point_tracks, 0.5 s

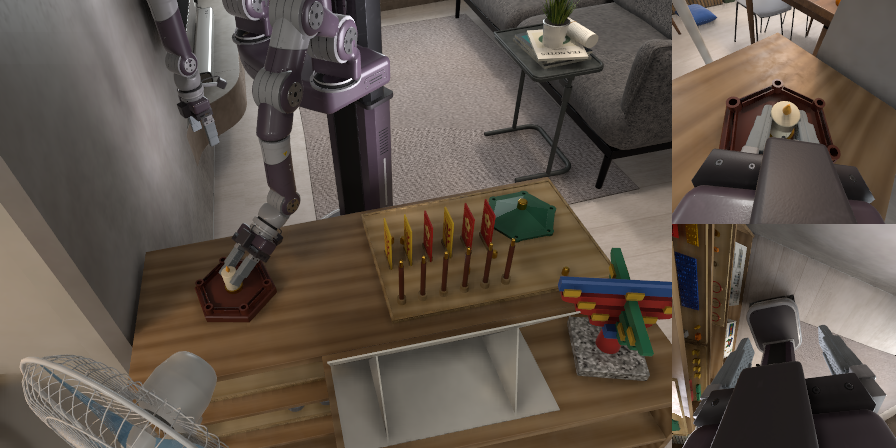R -381 -263 1507, 9 71 70, -63 -50 59, 94. L -253 125 1249, -56 82 -4, -70 -45 56, 34. Base. Camera 996, -10 -71 -70
0: (192.0, 96.1, 1.423)
1: (213.5, 140.4, 1.474)
2: (194.6, 124.8, 1.541)
10: (258.5, 233.7, 1.254)
11: (223.6, 269.2, 1.264)
12: (236.8, 280.6, 1.234)
base: (0.000, 0.000, 0.000)

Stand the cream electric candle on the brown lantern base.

0: (192.0, 96.1, 1.423)
1: (213.6, 140.3, 1.473)
2: (194.6, 124.7, 1.541)
10: (258.8, 234.9, 1.256)
11: (221.3, 268.1, 1.272)
12: (239.8, 284.1, 1.230)
